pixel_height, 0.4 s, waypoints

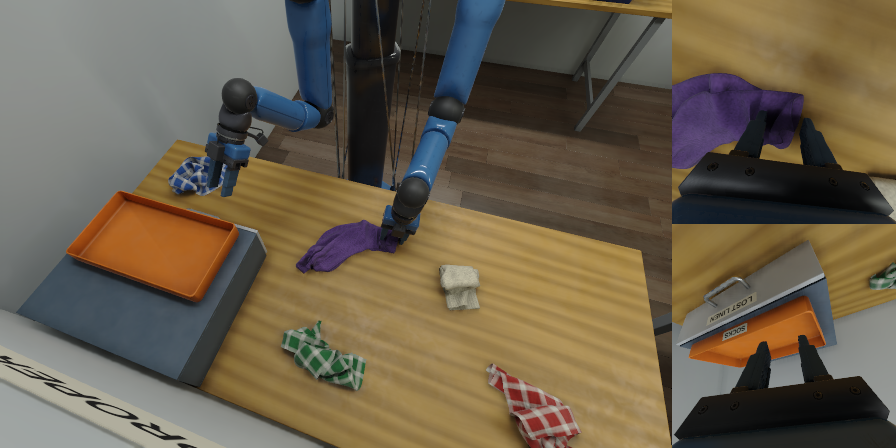R -313 629 517, -37 79 -49, 80 0 -60, 40. L 136 861 499, -12 99 3, 97 12 -23, 48. Base. Camera 885, -3 84 54, 100 4 0

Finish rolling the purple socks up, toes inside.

R219186256 L391236022500500500500 B500500500
